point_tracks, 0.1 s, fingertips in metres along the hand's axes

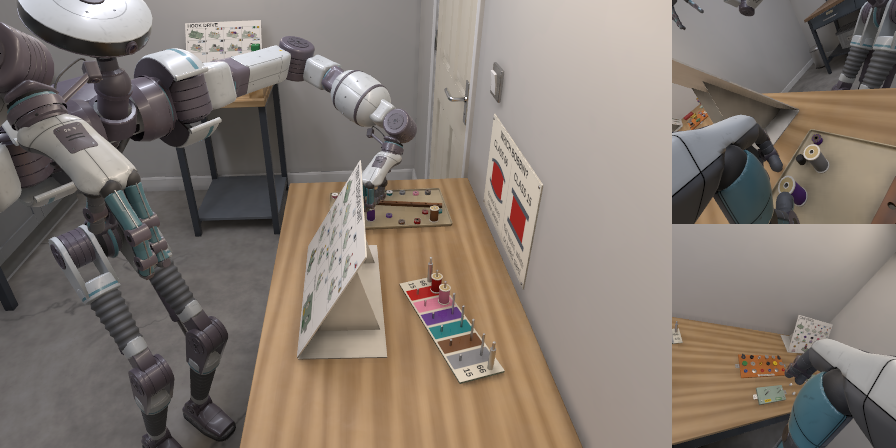R -279 20 693, 5 84 53, 77 31 -56, 119, tips 21 -14 152, 30 130 154, 6 130 155. L 107 -47 1563, 1 87 49, 55 -41 73, 18, tips 25 -32 133, 25 -85 135, 9 -55 93. Base. Camera 1643, -4 -85 -53
0: (96.0, 154.9, 0.629)
1: (95.1, 222.2, 0.732)
2: (153.0, 256.9, 0.654)
3 thumb: (0.021, -0.014, 0.152)
4 index: (0.030, 0.130, 0.154)
5 middle: (0.006, 0.130, 0.155)
10: (372.1, 169.7, 1.504)
11: (374.3, 204.7, 1.577)
12: (368.0, 209.7, 1.549)
13 thumb: (0.025, -0.032, 0.133)
14 index: (0.025, -0.085, 0.135)
15 middle: (0.009, -0.055, 0.093)
base: (0.000, 0.000, 0.000)

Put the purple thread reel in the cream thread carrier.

0: (96.2, 155.1, 0.629)
1: (95.3, 222.3, 0.732)
2: (153.2, 257.0, 0.654)
10: (372.1, 172.9, 1.510)
11: (374.4, 207.5, 1.582)
12: (368.0, 212.7, 1.554)
15 middle: (0.009, -0.055, 0.092)
